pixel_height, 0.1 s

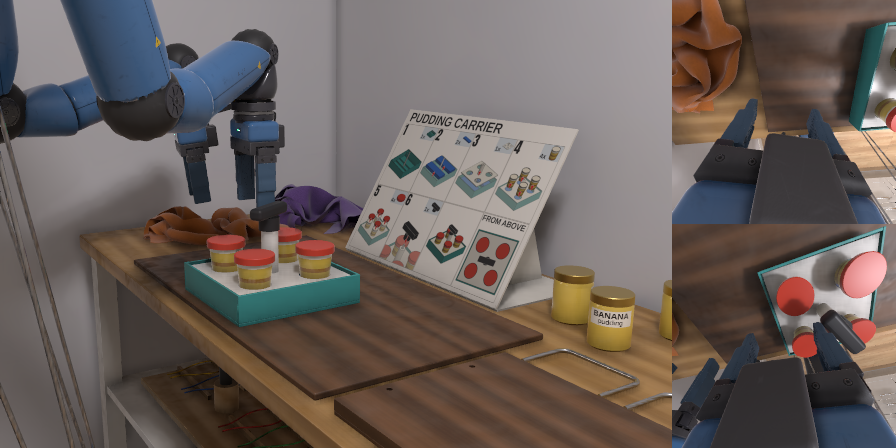R -128 241 1231, 0 100 0, 43 0 -90, 80. L -244 261 1379, 12 99 3, 28 -1 -96, 73. Base. Camera 393, 0 23 97, 100 0 0

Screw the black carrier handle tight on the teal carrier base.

R275197152501491500500 L198191132 B500500500
